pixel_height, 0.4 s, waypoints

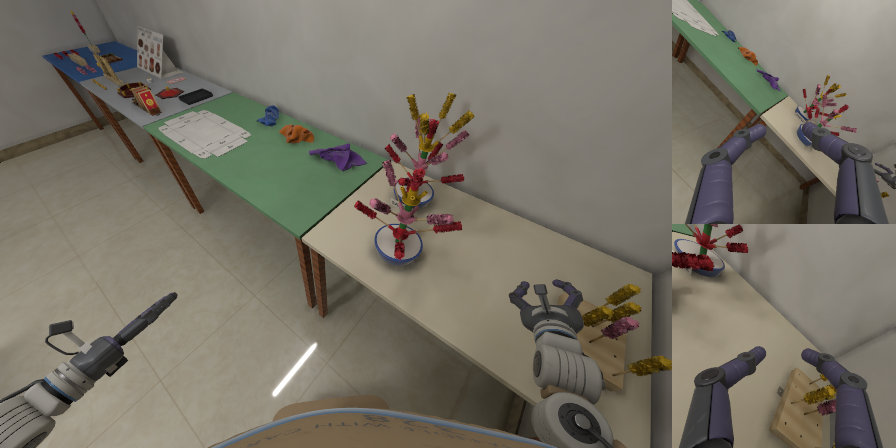R 465 527 278, 48 34 81, 79 -57 -23, 41, tips 0 -29 146, 0 28 146. L -344 491 224, 44 16 88, 68 -71 -21, 41, tips 0 29 146, 0 -29 147. Base. Head -6 49. Camera 764, 0 75 66, 100 0 0

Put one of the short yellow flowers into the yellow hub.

R569294225519544522501t500500500i500501500 L164300273500500500499i500500500 B500500500 E500500
